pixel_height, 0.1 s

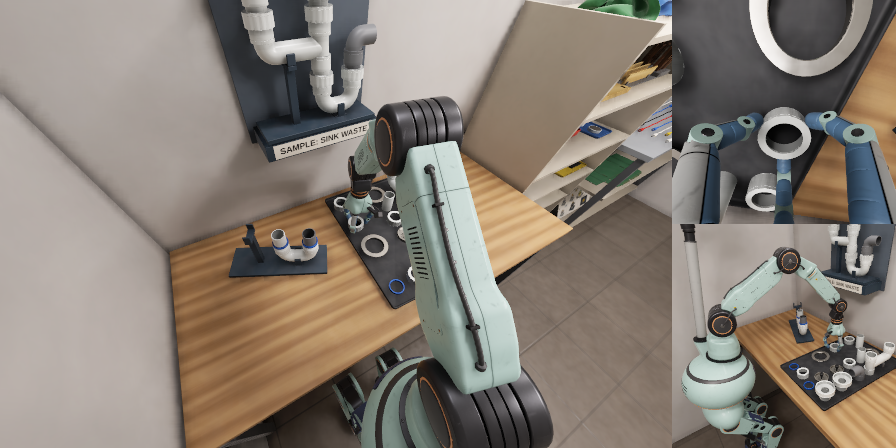R 76 683 565, 0 100 -1, -98 0 -21, 56, tips 0 -35 147, 31 18 147, -32 18 147. Base. Camera 708, 0 78 63, 100 0 0

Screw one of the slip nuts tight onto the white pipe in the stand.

R355221025500500500481t500532485i462478476m538478477 B500500500
